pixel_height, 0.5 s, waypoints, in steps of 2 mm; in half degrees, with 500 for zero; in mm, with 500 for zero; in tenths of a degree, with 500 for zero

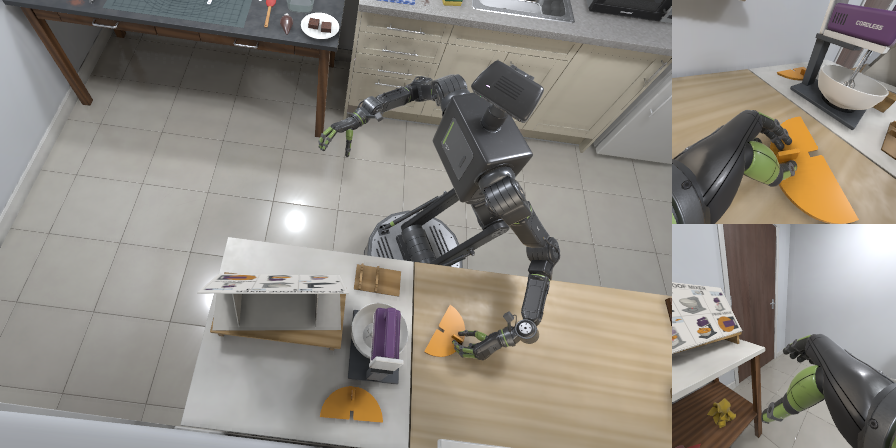R 102 1324 998, -25 67 -70, -89 -44 -11, 92, tips 15 -7 124, 21 100 126, 4 100 125, -12 101 122, -28 100 104. L 545 1464 319, -62 67 41, 55 0 84, 25, tips 15 -27 124, 24 -66 125, 6 -66 125, -10 -40 66, -21 -39 59. Base. Camera 2295, 7 89 46, 100 -8 0

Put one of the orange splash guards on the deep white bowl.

R335149485500500500499t500500500i500500500m500499500r500500500l500500501 L458338415500500500482t500491500i500510500m500510500r500500499l500500500 B500500500
